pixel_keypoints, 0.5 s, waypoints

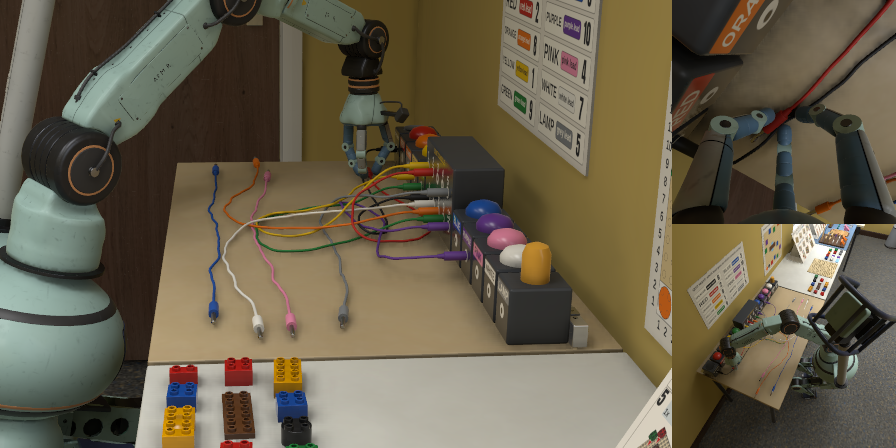R 57 -107 2170, 2 96 29, -93 12 -33, 21, tips 0 -21 147, 21 11 146, -10 6 148. Base. Camera 1292, 1 -96 -29

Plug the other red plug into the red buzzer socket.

R527330501540419501517423500t500533480i464481475m537478464 B500500500
